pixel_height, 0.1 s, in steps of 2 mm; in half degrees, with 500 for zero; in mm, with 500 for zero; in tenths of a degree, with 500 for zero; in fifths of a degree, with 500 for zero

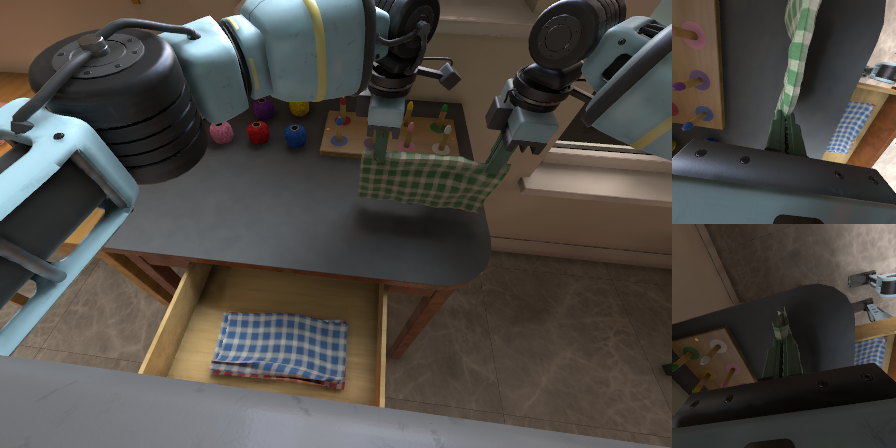R 270 354 378, -1 100 1, -17 1 -99, 2. L 77 353 408, 0 100 -1, -16 -1 -99, 2. Base. Head 7 54. Camera 1251, 0 81 58, 100 0 0

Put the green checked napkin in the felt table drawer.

R490167449500499500498 L375155450500500500498 B500500500
